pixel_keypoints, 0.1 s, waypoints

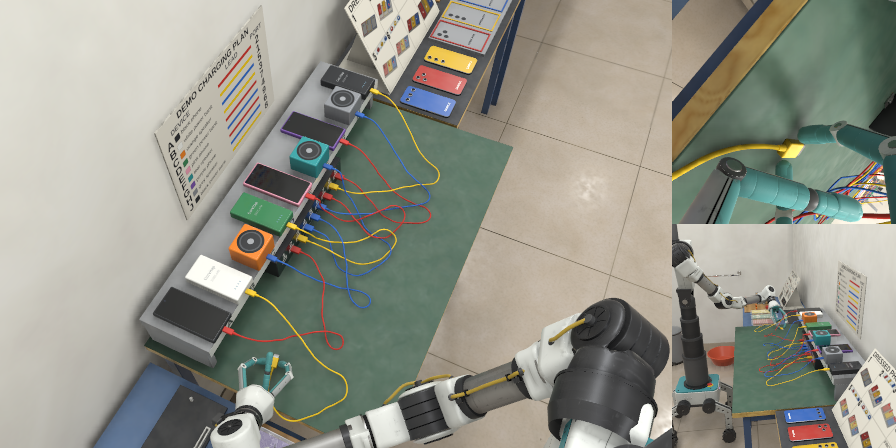R -143 325 1443, 13 -26 96, 9 -96 -27, 49, tips 0 53 154, 17 11 199, -17 10 199. Base. Camera 1385, -1 -55 -83

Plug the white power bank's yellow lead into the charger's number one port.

R423755499436727497437699501i488492499m511494500 B500499500
